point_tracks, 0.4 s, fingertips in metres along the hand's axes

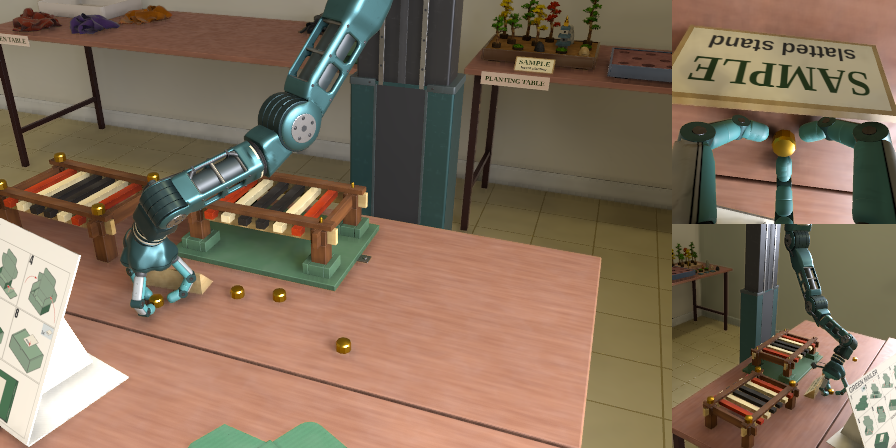R -332 150 1256, 0 88 47, 75 31 -58, 38, tips 0 -28 136, 23 14 136, -24 14 136. Base. Camera 1466, 0 -88 -47
0: (147.7, 247.6, 1.199)
1: (147.0, 297.8, 1.272)
2: (165.7, 309.6, 1.239)
3 thumb: (0.000, -0.028, 0.136)
4 index: (0.023, 0.014, 0.136)
5 middle: (-0.024, 0.014, 0.136)
base: (0.000, 0.000, 0.000)

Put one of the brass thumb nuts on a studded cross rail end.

0: (147.8, 247.6, 1.199)
1: (149.5, 299.3, 1.268)
2: (163.2, 307.9, 1.243)
3 thumb: (0.000, -0.022, 0.136)
4 index: (0.017, 0.010, 0.136)
5 middle: (-0.017, 0.010, 0.136)
